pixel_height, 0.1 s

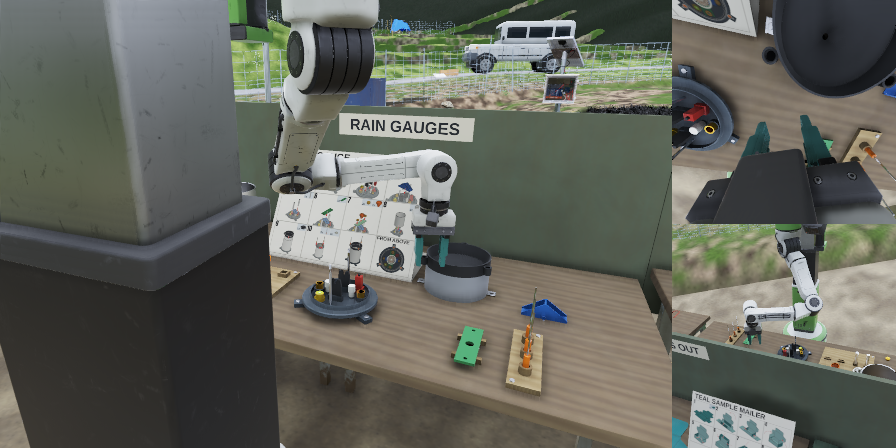R 227 434 987, 0 100 0, 100 0 -6, 46. Base. Camera 548, 0 33 95, 100 0 0

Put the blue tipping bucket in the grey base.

R448260114500537500500 B500500500
